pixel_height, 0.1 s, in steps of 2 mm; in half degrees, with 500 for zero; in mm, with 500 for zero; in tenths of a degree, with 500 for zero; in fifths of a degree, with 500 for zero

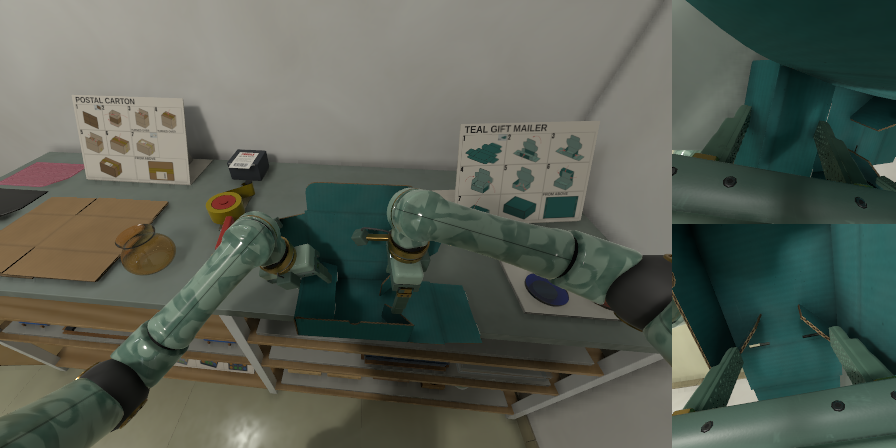R 125 468 300, -1 100 0, 4 0 100, 89. L -53 488 331, 40 89 22, 91 -40 -6, 65. Base. Head 5 43. Camera 1391, 0 69 73, 100 0 0

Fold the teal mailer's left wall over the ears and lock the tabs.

R393290455498500500501 L313283444509497512490 B500500500
